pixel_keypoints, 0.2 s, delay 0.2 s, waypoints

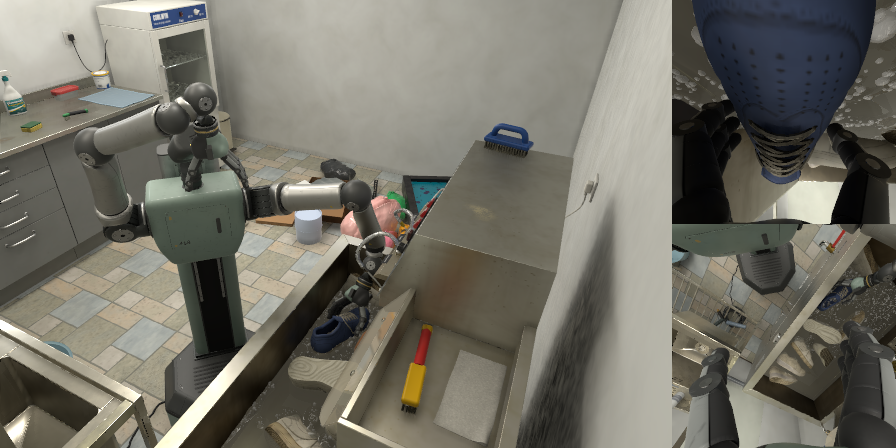R -319 -111 1223, 1 79 61, 97 -15 18, 126, tips 0 -75 145, 23 74 147, 0 74 147, -23 74 147. L 34 362 1657, -43 90 2, 70 34 -62, 103, tips 0 61 145, 23 -60 147, 0 -60 147, -23 -60 147. Camera 1298, 1 -84 -54

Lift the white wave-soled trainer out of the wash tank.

R383391500367449519420441500 L524594498524653494496625501t500511500i500489500m500489500r500489500
